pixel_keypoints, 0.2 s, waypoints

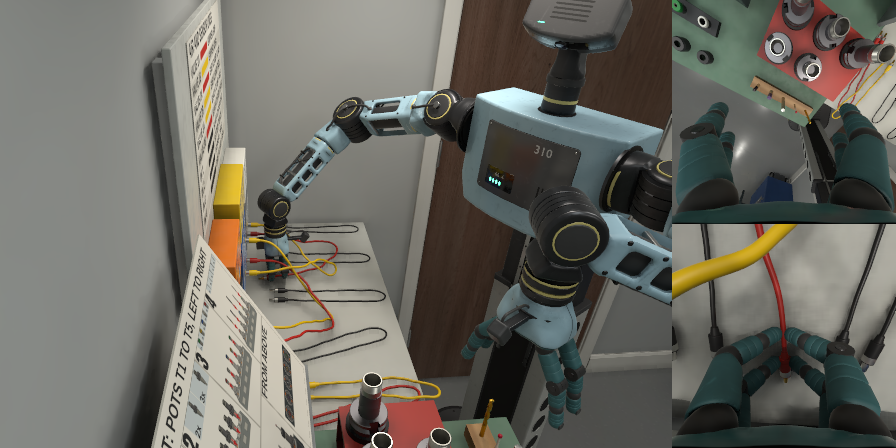R -165 140 1413, -2 86 50, 23 49 -84, 1, tips 19 -9 130, 19 8 129, -19 13 131, -19 -11 131. L 232 193 639, -5 87 50, -60 -42 68, 112, tips 19 66 131, 19 -66 131, -19 -66 131, -19 66 131. Base. Camera 1646, 5 -87 -49

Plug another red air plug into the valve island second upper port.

R439522502440574500441579505t500506498i500492497m500488496r500512495 L704614500 B500500500
